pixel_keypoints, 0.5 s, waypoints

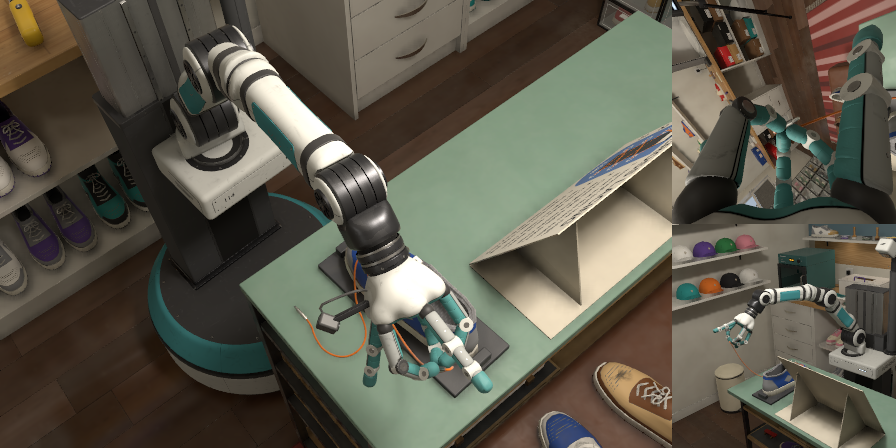R 129 181 900, 44 88 16, 68 -44 58, 4, tips 0 -9 132, 102 -33 139, 7 8 133, -6 8 133, -101 -33 139. Base. Camera 1114, -8 -58 -81

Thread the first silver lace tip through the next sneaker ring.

R561655584586767608595753602t500502499i500500500m497497497r502498498l498499500 B500500500
